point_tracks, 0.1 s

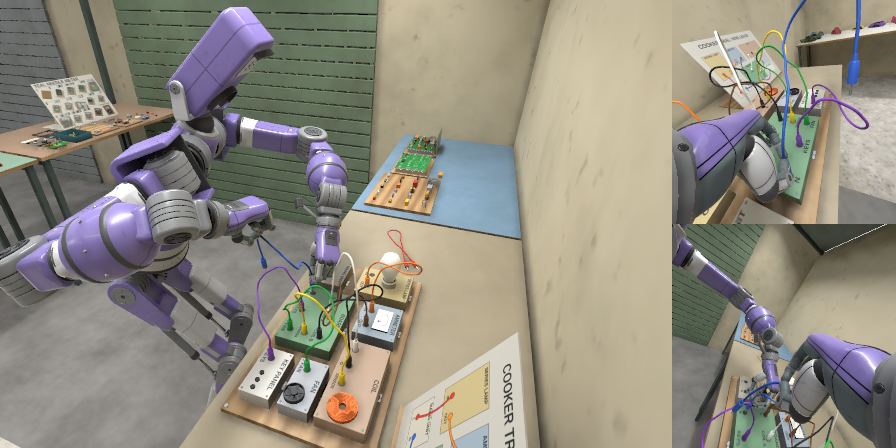R -154 25 784, 23 59 77, 61 -71 35, 0, tips 18 39 107, 19 53 108, 7 45 63, -10 43 57. L -61 143 974, -35 86 37, -31 -48 82, 0, tips 17 -36 107, 20 -53 109, 7 -45 63, -10 -44 56. Base. Camera 694, 1 -86 -50
0: (235.0, 197.9, 0.691)
1: (257.0, 238.7, 0.781)
2: (263.6, 231.7, 0.788)
3: (0.018, 0.039, 0.107)
4: (0.019, 0.053, 0.108)
5: (0.007, 0.045, 0.063)
6: (-0.010, 0.043, 0.057)
10: (327.1, 239.4, 0.929)
11: (310.1, 276.7, 0.982)
12: (312.1, 281.4, 0.966)
13: (0.017, -0.036, 0.107)
14: (0.020, -0.053, 0.109)
15: (0.007, -0.045, 0.063)
16: (-0.010, -0.044, 0.056)
base: (0.000, 0.000, 0.000)

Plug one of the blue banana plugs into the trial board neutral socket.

3: (0.018, 0.046, 0.104)
4: (0.020, 0.047, 0.105)
6: (-0.010, 0.043, 0.056)
10: (327.2, 239.3, 0.929)
11: (310.1, 276.6, 0.982)
12: (312.1, 281.3, 0.965)
13: (0.018, -0.042, 0.104)
14: (0.021, -0.046, 0.104)
